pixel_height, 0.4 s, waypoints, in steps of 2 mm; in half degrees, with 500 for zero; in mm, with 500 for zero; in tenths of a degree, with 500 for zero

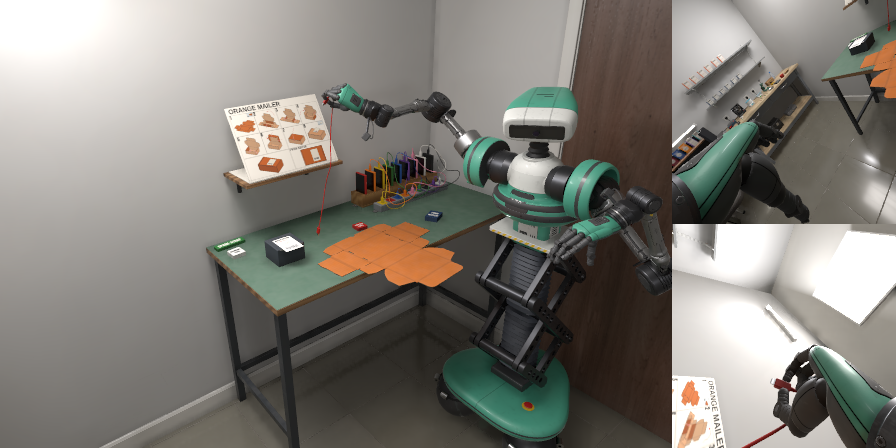R -54 309 1740, -83 2 55, -40 -72 -57, 2, tips 17 36 106, 18 59 108, 7 46 62, -10 43 56, -22 42 51. L 595 635 1107, -27 96 -3, 96 27 12, 96, tips 15 12 123, 21 -106 124, 4 -106 125, -13 -107 122, -28 -104 102. Base. Camera 1763, -2 42 91, 100 4 0

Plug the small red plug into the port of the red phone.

R323098727500500500498t501505498i501495497m500500500r500499500l501500500 L570257564500500500500 B500500500
